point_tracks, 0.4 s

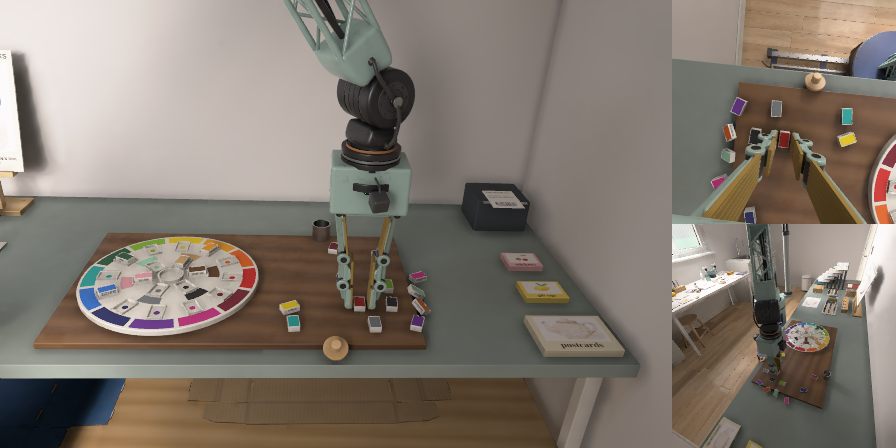R 41 116 946, -4 89 45, -100 -3 -3, 26. Base. Camera 566, 5 -89 -45
0: (364.1, 228.4, 0.892)
1: (373.0, 291.5, 0.947)
2: (345.8, 290.7, 0.945)
base: (0.000, 0.000, 0.000)

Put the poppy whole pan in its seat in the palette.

0: (363.9, 228.4, 0.892)
1: (368.8, 291.4, 0.946)
2: (349.7, 290.9, 0.945)
